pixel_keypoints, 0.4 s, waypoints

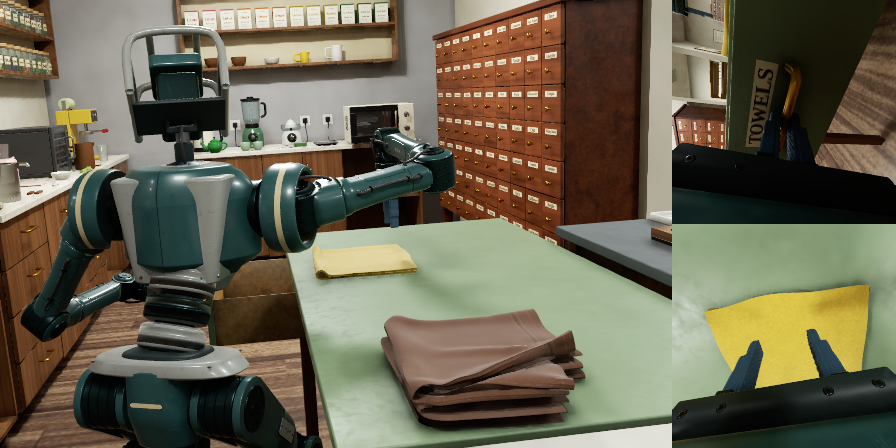R 143 -9 1811, 6 98 19, 16 18 -97, 55. L -375 200 1938, 98 15 15, -17 97 16, 10. Base. Camera 1238, -6 -98 -18

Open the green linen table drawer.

R552425500 L316599500359612499361602500 B500500500
